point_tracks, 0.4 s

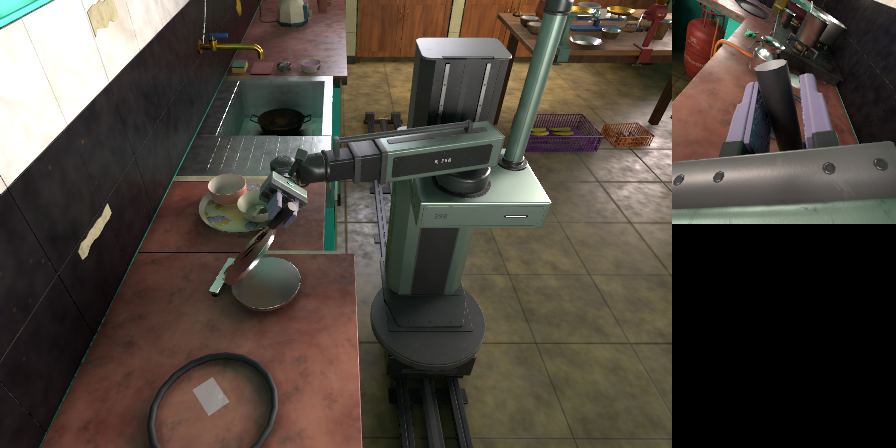R -113 -21 940, 7 58 -82, -80 -46 -39, 27. Base. Camera 840, 0 -76 -65
0: (283.1, 184.2, 1.037)
1: (290.9, 218.1, 0.949)
2: (272.1, 207.6, 0.930)
base: (0.000, 0.000, 0.000)

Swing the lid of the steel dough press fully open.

0: (267.5, 177.2, 1.035)
1: (258.4, 198.4, 0.926)
2: (238.4, 187.9, 0.926)
